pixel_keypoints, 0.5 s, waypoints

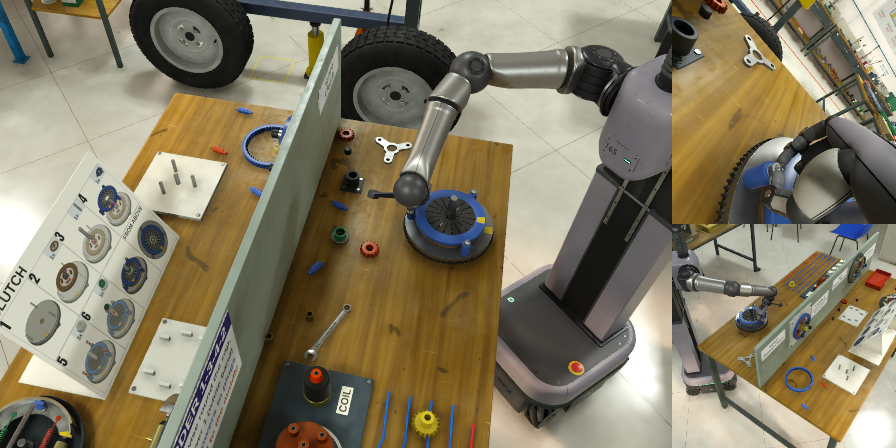R 188 -42 1533, 3 60 80, 40 -74 54, 3, tips 14 27 90, 15 48 92, 6 37 58, -8 35 51. Base. Camera 1244, 0 -63 -78

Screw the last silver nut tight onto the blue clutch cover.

R579425499575477501577470498t502514493i503486491m500500498r500500500 B500500500
